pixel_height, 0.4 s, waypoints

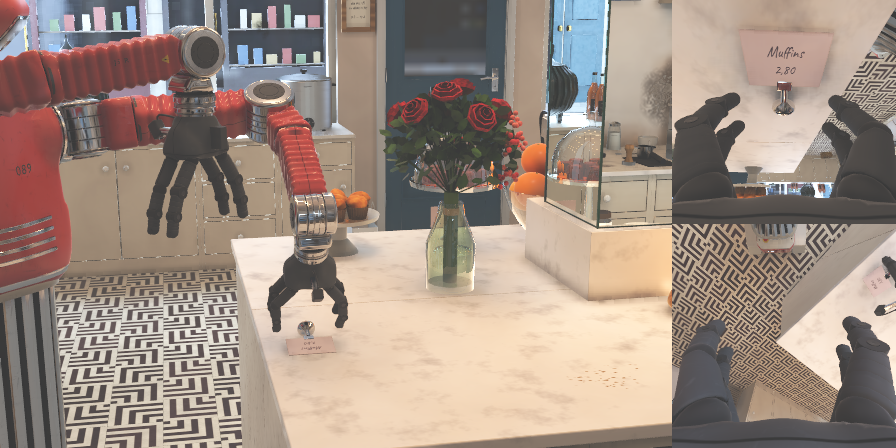R -201 297 1339, 0 100 0, 57 0 82, 126, tips 18 -74 147, 18 74 147, -18 74 147, -18 -74 147. L -59 556 1653, -7 91 42, -99 0 -17, 99, tips 18 58 147, 18 -57 147, -18 -57 147, -18 57 147. Camera 604, 0 23 97, 100 1 0

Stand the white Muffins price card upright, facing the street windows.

L307322037500501500501t500500500i500500500m500500500r500500500
